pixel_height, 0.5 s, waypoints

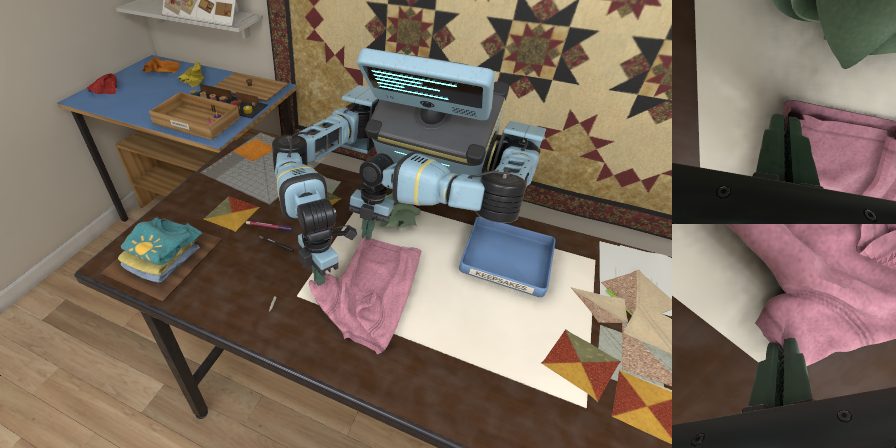R -52 855 726, 0 100 -2, 54 -2 -84, 3. L 78 866 900, -10 99 -12, 91 4 -41, 3. Base. Camera 900, -1 68 74, 100 1 0

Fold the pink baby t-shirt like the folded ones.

R315278037501506500497 L365233031501500499497 B500500500
